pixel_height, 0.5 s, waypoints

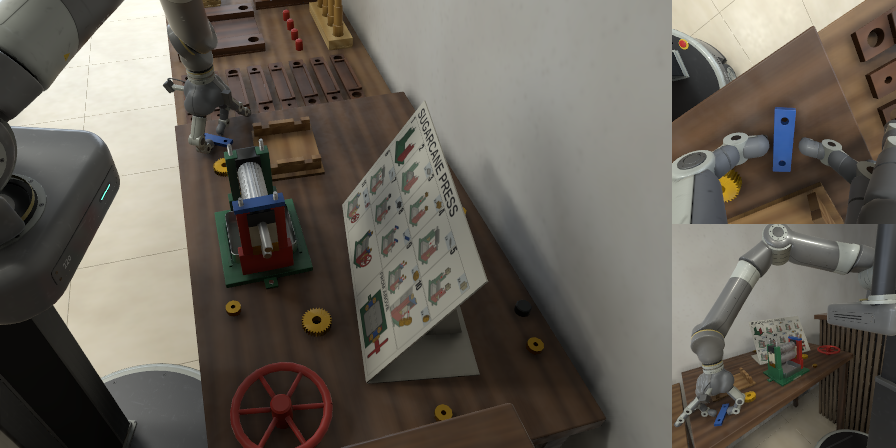R -296 839 1074, 1 100 2, 33 -2 94, 35, tips 0 -30 158, 30 125 157, 0 28 160, -30 119 162. Base. Camera 845, 0 73 69, 100 0 0

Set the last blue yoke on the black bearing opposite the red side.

R214140002500500500491t500504501i500500500m500495500r500506494 B500500500
